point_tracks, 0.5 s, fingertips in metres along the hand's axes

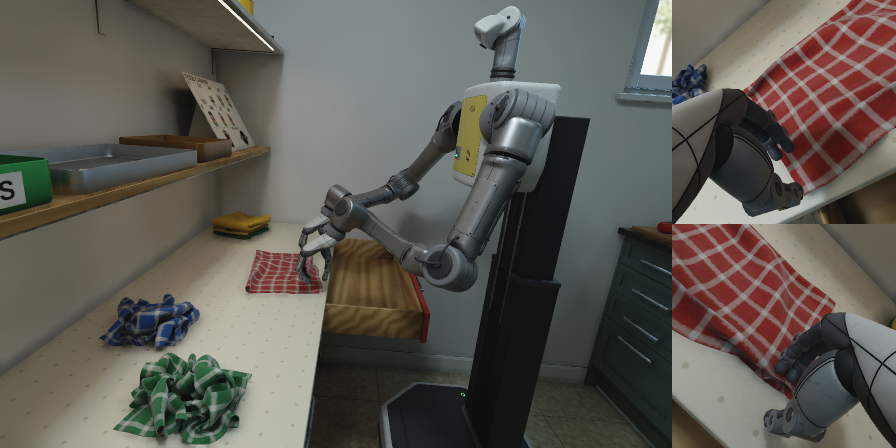R -80 107 1450, 7 96 28, -98 11 -14, 40, tips 14 23 134, 25 79 135, 6 79 136, -12 79 131. L -62 163 1152, 4 97 26, 100 -4 1, 34, tips 14 -25 134, 25 -75 135, 7 -76 135, -11 -76 131. Base. Camera 1313, 7 -96 -26
0: (311.8, 220.9, 1.416)
1: (322.0, 249.6, 1.454)
2: (306.7, 251.4, 1.446)
3 thumb: (0.014, 0.023, 0.134)
4 index: (0.025, 0.079, 0.135)
5 middle: (0.006, 0.079, 0.136)
6 ring: (-0.012, 0.079, 0.131)
10: (312.9, 238.6, 1.121)
11: (323.7, 275.3, 1.152)
12: (306.2, 276.0, 1.152)
13 thumb: (0.014, -0.025, 0.134)
14 index: (0.025, -0.075, 0.135)
15 middle: (0.007, -0.076, 0.135)
16 ring: (-0.011, -0.076, 0.131)
base: (0.000, 0.000, 0.000)

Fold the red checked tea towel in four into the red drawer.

0: (319.0, 221.1, 1.421)
1: (328.7, 249.8, 1.459)
2: (313.5, 251.5, 1.450)
3 thumb: (0.014, 0.022, 0.134)
5 middle: (0.006, 0.078, 0.136)
10: (315.6, 234.2, 1.115)
11: (324.7, 271.8, 1.145)
12: (307.2, 271.5, 1.146)
14 index: (0.025, -0.076, 0.135)
16 ring: (-0.011, -0.076, 0.132)
